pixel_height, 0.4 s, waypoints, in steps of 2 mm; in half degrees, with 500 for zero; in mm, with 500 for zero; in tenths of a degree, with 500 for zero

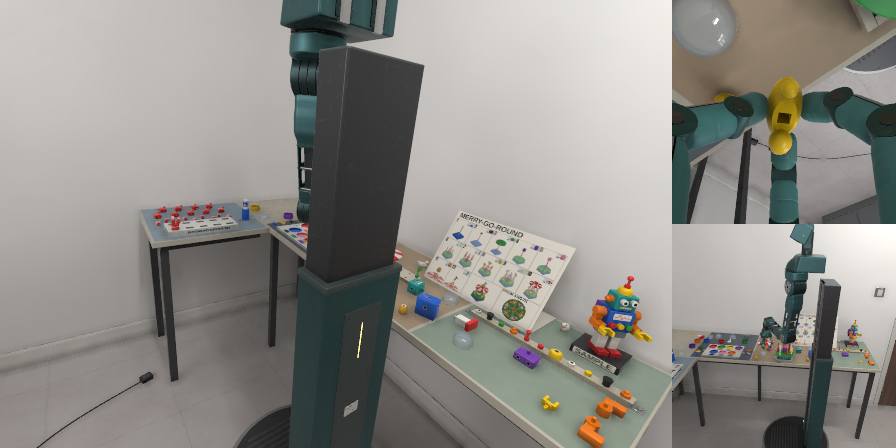R 68 486 1203, -9 99 -7, -52 -11 -85, 22, tips 0 -20 151, 17 10 151, -16 9 151. Base. Camera 1391, 3 32 95, 100 -9 0

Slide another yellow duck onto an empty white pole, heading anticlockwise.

R379233489499541500485t501510495i493489495m503494498 B500500500
